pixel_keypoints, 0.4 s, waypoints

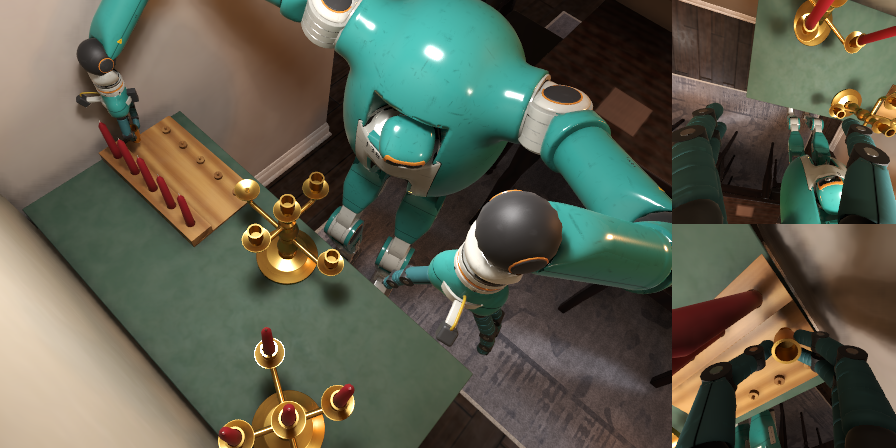R -517 -237 1133, -9 46 88, -26 -87 43, 20, tips 0 -18 146, 12 19 147, -12 19 147. L 139 116 605, -10 47 88, -85 -50 17, 126, tips 0 75 145, 12 -74 147, -12 -74 147. Base. Camera 1014, 10 -47 -88

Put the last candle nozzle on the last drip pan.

R287311482305367488300357479t500512496i500491497m500490497 L633579500 B500500500
